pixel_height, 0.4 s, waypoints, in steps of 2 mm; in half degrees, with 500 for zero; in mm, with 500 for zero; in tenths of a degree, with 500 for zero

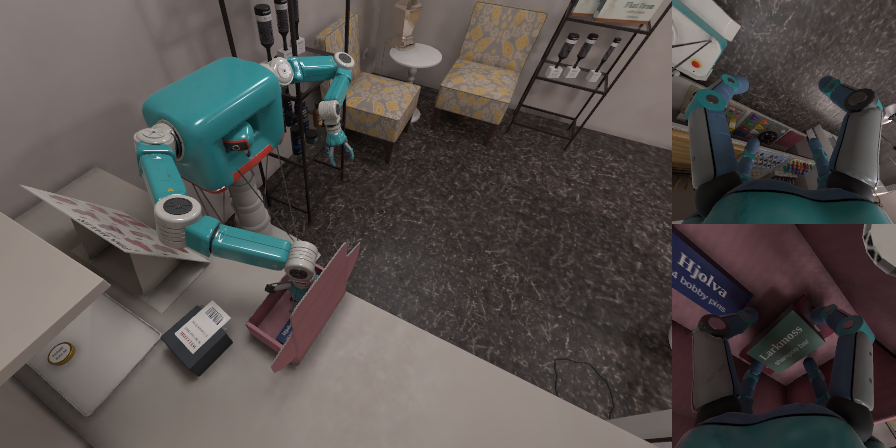R -74 821 372, 0 100 0, 53 0 85, 75, tips 0 -45 123, 45 0 123, 0 44 123, -45 0 123. L 28 872 1057, 22 97 -13, 52 0 86, 96, tips 0 54 123, 55 0 123, 0 -55 123, -55 0 123. Base. Camera 1696, 1 79 62, 100 -1 0

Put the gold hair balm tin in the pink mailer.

R304290467500501500501t500500500i500500500m500499500r501500500 L339156412500500500501t500499500i501500500m500500500r500500500 B500500500
